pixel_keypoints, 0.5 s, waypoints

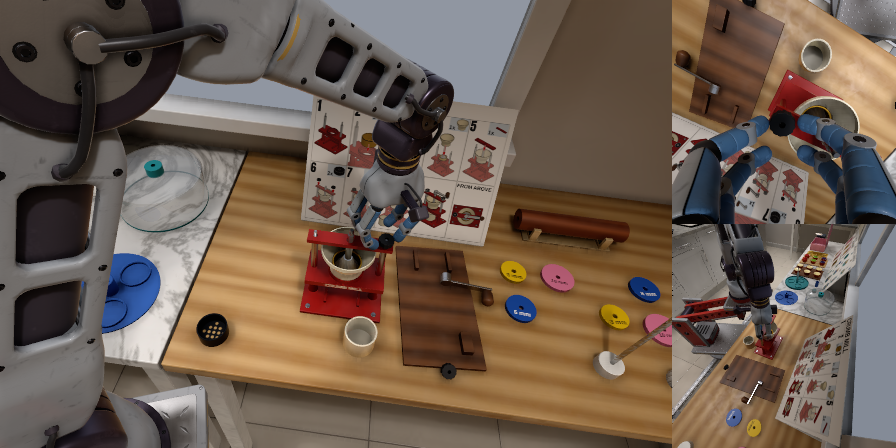R 77 11 688, -6 66 75, -93 24 -29, 28, tips 18 -22 147, 18 22 147, -18 22 146, -18 -22 146. Base. Camera 708, 7 -66 -75

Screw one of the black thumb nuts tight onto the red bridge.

R558429501557506495536510506t500505500i500495500m500496500r500505500 B500499500
